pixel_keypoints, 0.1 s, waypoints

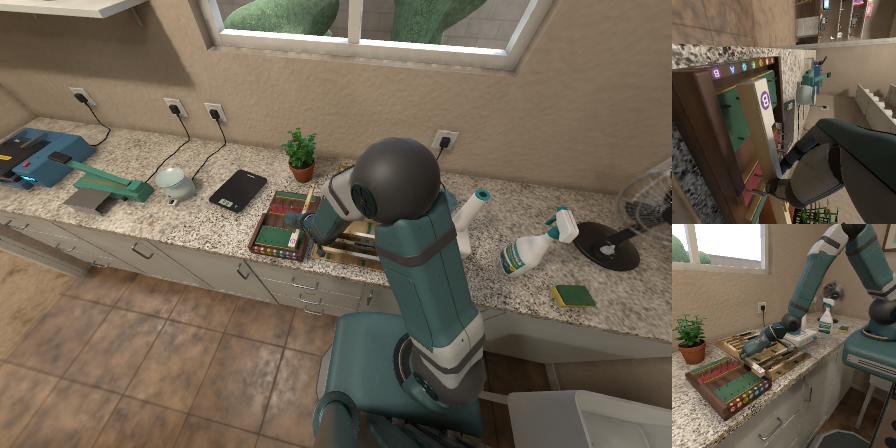R -122 -26 808, 11 -20 97, -98 -17 8, 1, tips 16 35 124, 16 58 125, 6 45 63. Base. Head 10 56. Camera 757, 0 -56 -83

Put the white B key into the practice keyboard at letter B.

R456498500467489500464488499t500510497i502490496m500500500 B500500500
